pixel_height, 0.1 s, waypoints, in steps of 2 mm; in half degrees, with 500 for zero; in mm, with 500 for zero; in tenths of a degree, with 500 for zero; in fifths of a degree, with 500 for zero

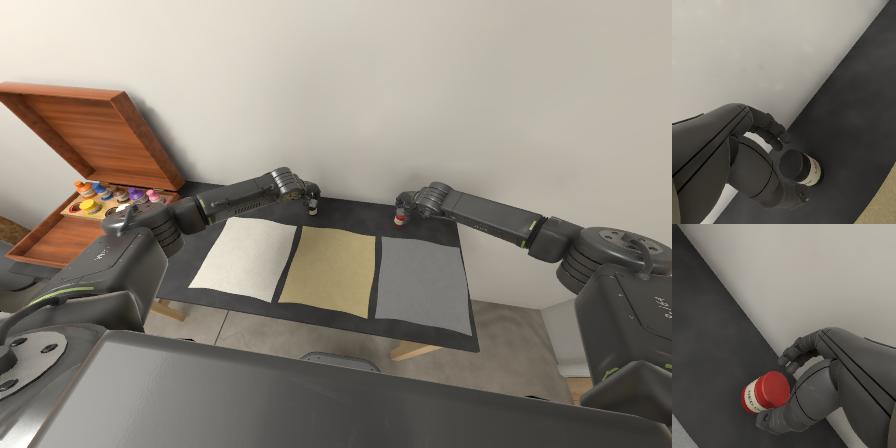R 220 589 452, 0 100 0, -12 0 99, 50, tips 12 8 105, 20 71 106, 5 71 105, -8 34 56, -17 33 50. L -83 589 492, 0 100 0, -40 0 -92, 46, tips 12 -10 104, 20 -69 106, 6 -69 105, -8 -33 55, -18 -33 50. Base. Head 8 55. Camera 1480, 0 82 57, 100 0 0

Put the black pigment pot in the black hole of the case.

R401213442500500500501t500500500i500500500m500500500l500500499 L311204442501500499499t500500500i500501500m500500500r500500500l500500500 B500500500 E498497
